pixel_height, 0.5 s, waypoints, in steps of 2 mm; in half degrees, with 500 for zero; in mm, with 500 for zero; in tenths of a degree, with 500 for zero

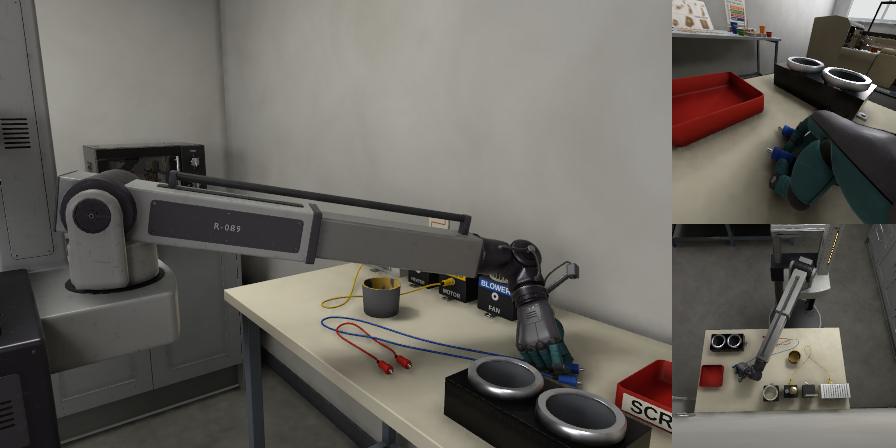R 409 451 803, 44 87 -24, -48 0 -88, 0, tips 19 35 104, 19 59 104, 7 32 74, -8 28 67, -16 30 59. Base. Camera 1297, 0 21 98, 100 1 0

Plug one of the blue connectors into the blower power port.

R568360436500495500500t499511494i502488493m500501497r499501495l500501498
